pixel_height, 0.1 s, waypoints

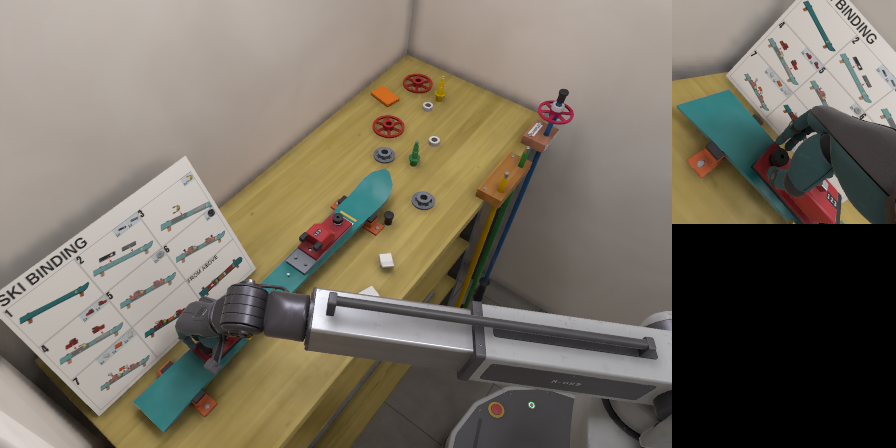R -247 938 440, 0 100 0, -90 0 43, 33, tips 15 23 122, 24 71 123, 6 72 123, -9 29 71, -18 31 63. Base. Camera 1019, 0 79 61, 100 0 0

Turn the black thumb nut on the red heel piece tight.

R188344081500500500501t500500500i500500500m501500500r500502505l500502507 B500501500
